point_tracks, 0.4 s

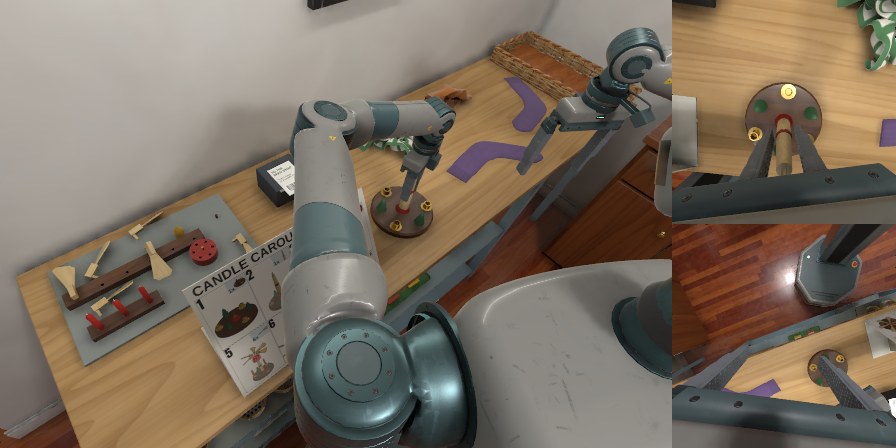R 479 -130 844, -9 59 80, -98 9 -17, 128. L 206 -92 1069, -8 59 80, 57 -63 52, 38. Base. Camera 885, 9 -59 -80
0: (582.4, 121.3, 0.748)
1: (578.4, 162.6, 0.857)
2: (519.9, 166.9, 0.831)
10: (418.8, 159.8, 0.973)
11: (412.6, 184.5, 1.084)
12: (402.9, 196.5, 1.055)
base: (0.000, 0.000, 0.000)

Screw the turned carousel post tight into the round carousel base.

0: (582.4, 121.4, 0.748)
1: (578.5, 162.6, 0.857)
2: (519.9, 167.0, 0.831)
10: (418.9, 159.8, 0.973)
11: (408.9, 185.1, 1.082)
12: (406.7, 195.9, 1.057)
